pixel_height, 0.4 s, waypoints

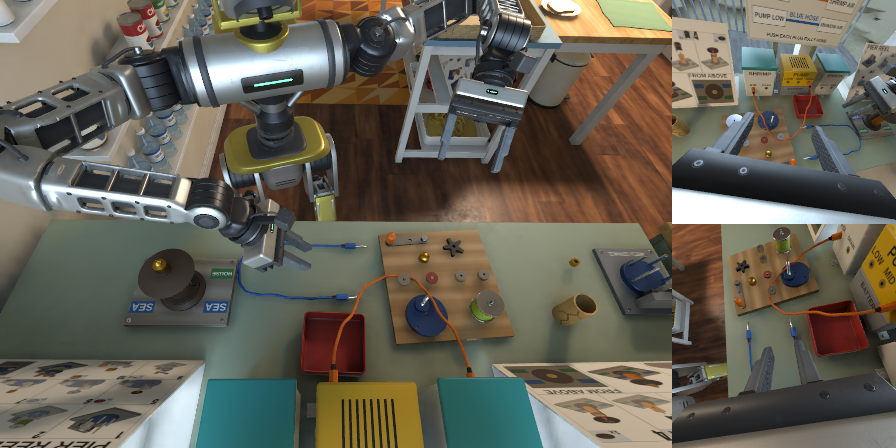R -46 566 288, 62 79 0, 0 0 -100, 29. L 239 414 400, -25 57 -78, -95 0 31, 80. Base. Camera 742, 2 84 54, 100 -3 0

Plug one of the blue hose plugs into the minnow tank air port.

R336291043500497500500 L469158328 B500500500
